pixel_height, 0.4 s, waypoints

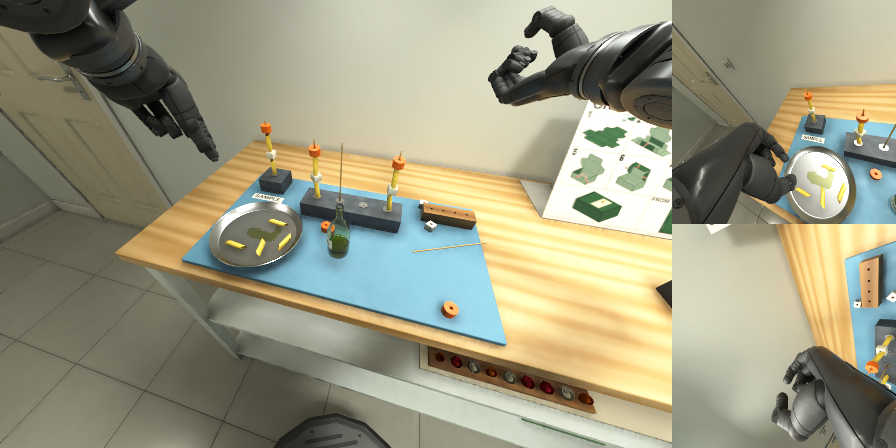R 270 28 430, -29 -44 85, 14 86 50, 5, tips 18 32 106, 18 62 108, 6 43 74, -10 40 66, -21 39 60. L -187 157 323, 22 97 12, 46 0 -89, 9, tips 15 -30 124, 15 -64 126, 7 -44 74, -10 -40 66, -21 -39 60. Base. Head -8 35. Camera 408, 2 70 72, 100 -2 0

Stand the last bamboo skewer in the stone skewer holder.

R541039378479519574501t500500500i501500500m500500500l500500500 L209146251500500500501t500500500i500500500l499500500 B500500500
